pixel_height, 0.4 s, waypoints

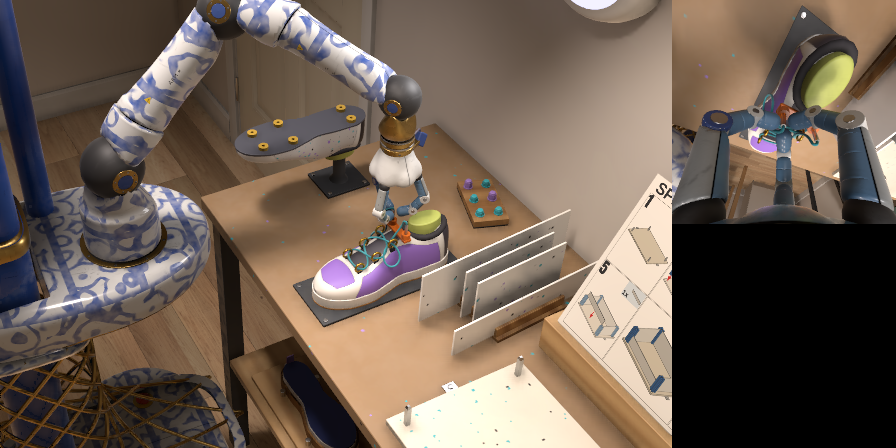R 124 1183 1430, 1 100 0, 48 0 -88, 11, tips 0 -13 133, 12 7 133, -12 7 133. Base. Camera 1313, 1 65 76, 100 -2 0

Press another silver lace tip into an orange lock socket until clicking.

R392213131500500500489t500507500i492495499m508496499
